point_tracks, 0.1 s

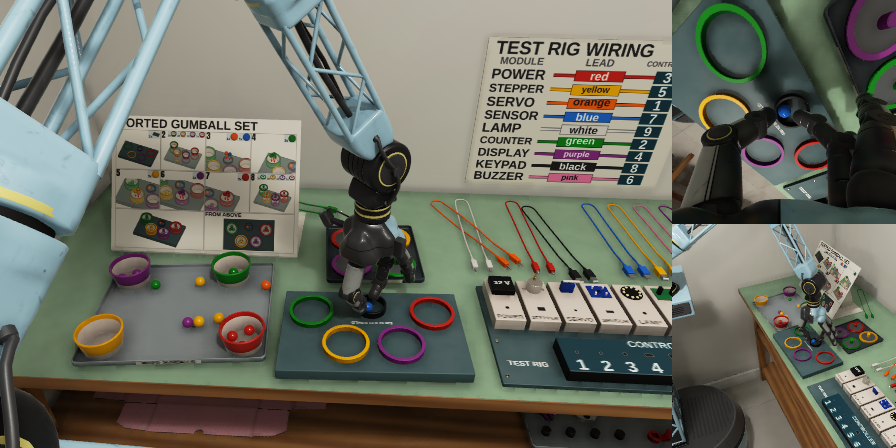R 58 133 930, -1 84 55, 61 -43 67, 22, tips 0 -23 176, 30 101 174, 0 23 178, -30 101 174. Camera 679, 1 -84 -54
0: (369.5, 241.9, 0.864)
1: (359.8, 301.3, 0.916)
2: (372.7, 289.3, 0.944)
3: (0.000, -0.023, 0.176)
4: (0.030, 0.101, 0.174)
5: (0.000, 0.023, 0.178)
6: (-0.030, 0.101, 0.174)

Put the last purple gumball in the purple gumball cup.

0: (360.7, 237.3, 0.858)
1: (350.7, 298.6, 0.907)
2: (365.2, 284.2, 0.940)
3: (0.000, -0.027, 0.176)
4: (0.030, 0.116, 0.164)
5: (0.000, 0.025, 0.178)
6: (-0.030, 0.120, 0.161)
